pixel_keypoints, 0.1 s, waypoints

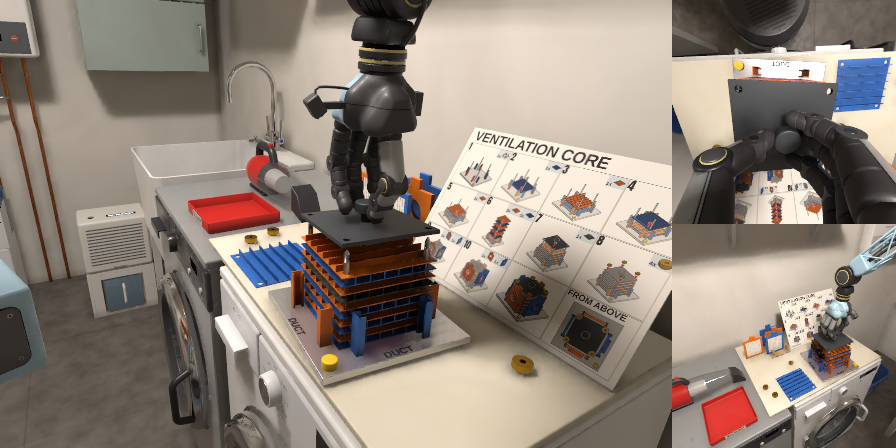R 46 -32 627, -6 90 42, -41 -41 82, 29, tips 0 -23 175, 30 10 175, 0 29 180, -30 13 175. Base. Camera 402, 3 -93 -36

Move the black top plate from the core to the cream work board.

R535306534534437540522426520t500516494i500500500m500479494r500499500 B500500500
